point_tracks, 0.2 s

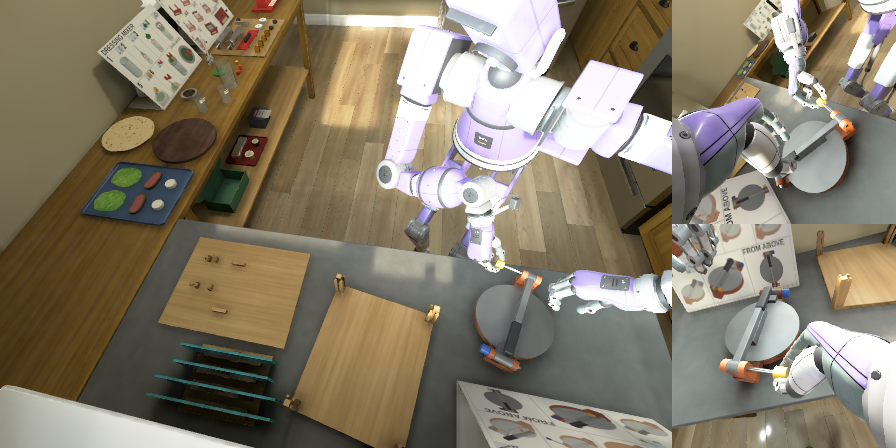R 448 108 888, 68 52 51, -52 84 -16, 7, tips 15 31 124, 15 62 125, 7 45 63, -10 43 56. L 506 170 694, -1 63 78, 82 45 -36, 30, tips 15 -24 124, 21 -69 125, 4 -69 125, -13 -70 121. Base. Camera 1654, -7 -55 -83
0: (477.5, 240.7, 0.827)
1: (499.7, 257.8, 0.890)
2: (495.3, 266.3, 0.886)
3: (0.015, 0.031, 0.124)
4: (0.015, 0.062, 0.125)
5: (0.007, 0.045, 0.063)
6: (-0.010, 0.043, 0.056)
10: (606.6, 273.5, 0.601)
11: (582.6, 308.1, 0.685)
12: (557.5, 295.7, 0.703)
13: (0.015, -0.024, 0.124)
14: (0.021, -0.069, 0.125)
15: (0.004, -0.069, 0.125)
16: (-0.013, -0.070, 0.121)
base: (0.000, 0.000, 0.000)

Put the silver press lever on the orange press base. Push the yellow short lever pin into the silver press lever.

0: (477.4, 240.7, 0.826)
1: (499.0, 258.9, 0.889)
2: (495.8, 265.2, 0.886)
3: (0.016, 0.044, 0.120)
4: (0.018, 0.048, 0.120)
10: (613.2, 273.0, 0.591)
11: (588.2, 308.1, 0.675)
12: (562.5, 295.5, 0.693)
13: (0.015, -0.025, 0.124)
